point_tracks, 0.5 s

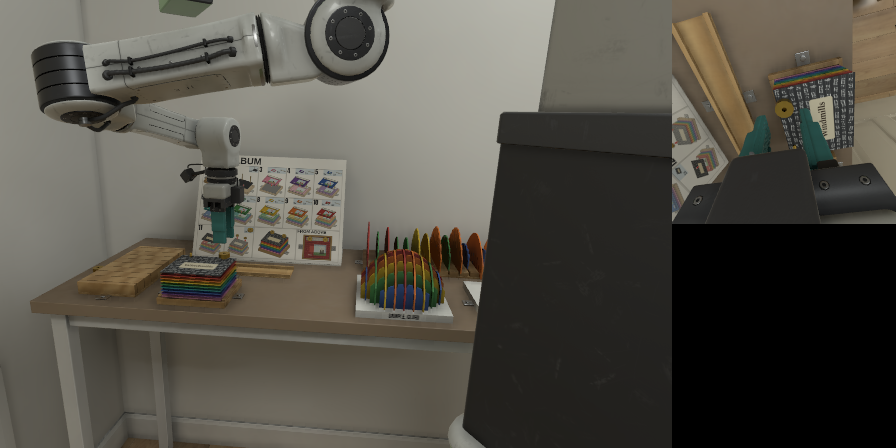R -256 25 940, -3 97 25, -12 25 -96, 36. Base. Camera 372, 4 -97 -25
0: (220.9, 182.0, 0.910)
1: (227.4, 230.8, 0.967)
2: (218.0, 237.5, 0.913)
base: (0.000, 0.000, 0.000)

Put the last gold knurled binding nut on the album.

0: (221.0, 182.1, 0.910)
1: (227.4, 230.9, 0.967)
2: (218.1, 237.6, 0.913)
base: (0.026, 0.008, 0.000)
